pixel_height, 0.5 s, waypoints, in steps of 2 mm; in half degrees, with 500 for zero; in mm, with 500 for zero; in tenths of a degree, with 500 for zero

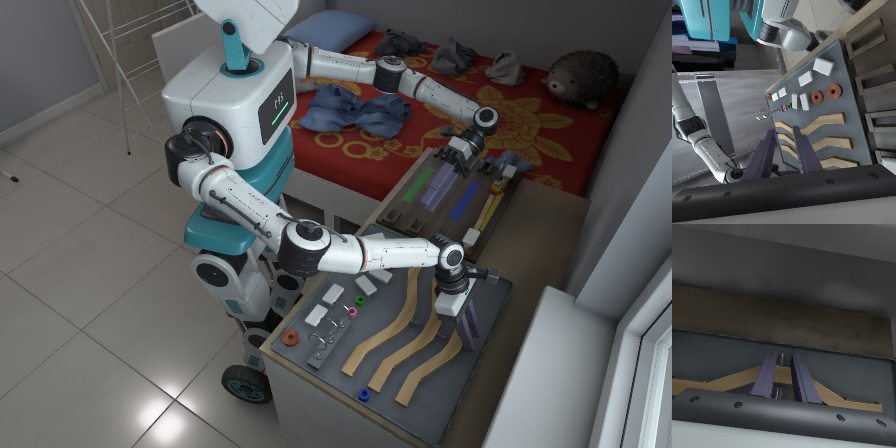R 296 938 568, 34 91 -22, -54 -1 -84, 24. L 222 789 870, -59 55 -59, 39 84 38, 32. Base. Camera 1772, -1 70 71, 100 2 0

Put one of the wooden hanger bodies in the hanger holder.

R469345400501500499500 L427202492 B500500500
